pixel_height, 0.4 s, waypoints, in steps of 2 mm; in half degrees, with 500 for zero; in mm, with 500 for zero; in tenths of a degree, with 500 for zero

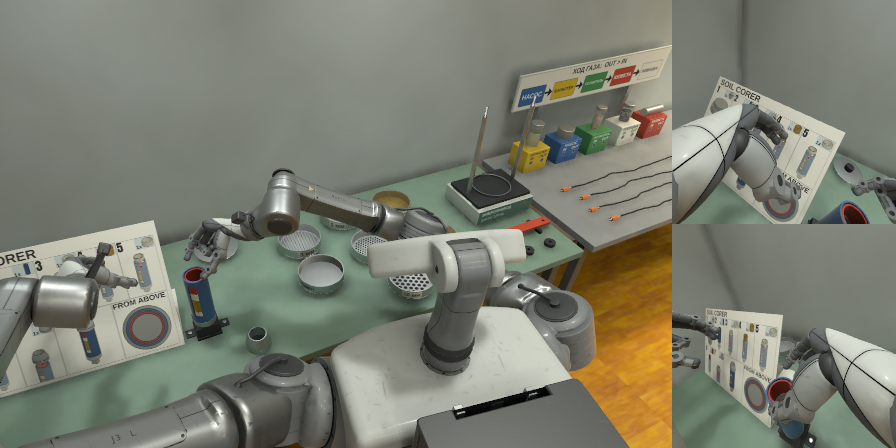R -297 740 763, -56 70 -44, -63 -1 78, 36, tips 13 15 134, 16 87 135, 7 47 80, -11 43 71. L -431 686 679, 30 69 66, 91 0 -41, 72, tips 11 -7 134, 25 -95 136, 7 -95 135, -11 -43 71. Base. Camera 1711, 1 63 77, 100 -1 0

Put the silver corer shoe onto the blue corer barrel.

R260245495499516501500t500500500i500500500m500500500r500500500 L189306469454470514531t497517499i500483499m500482500r500499500 B500500500
